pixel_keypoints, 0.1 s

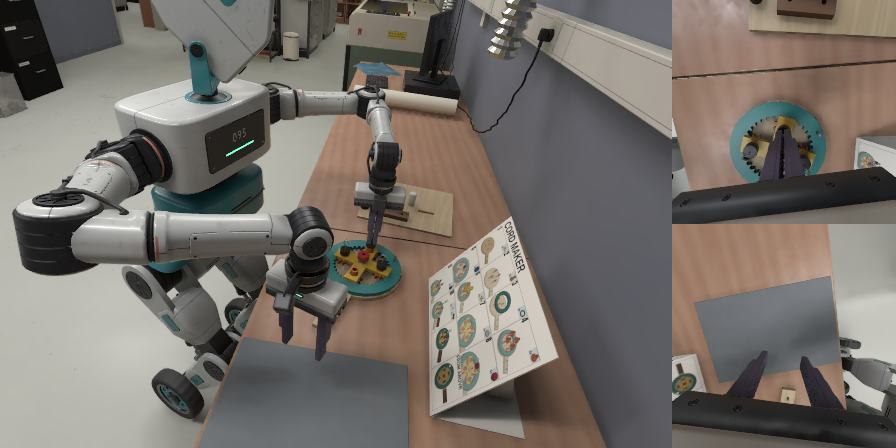R -60 221 693, -8 80 59, -89 -33 33, 60. L 103 41 1060, -8 81 59, 99 11 -2, 3. Base. Camera 730, 8 -81 -59

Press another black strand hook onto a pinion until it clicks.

R469610500486690500449663500 L541469502537523502532522503 B500500500
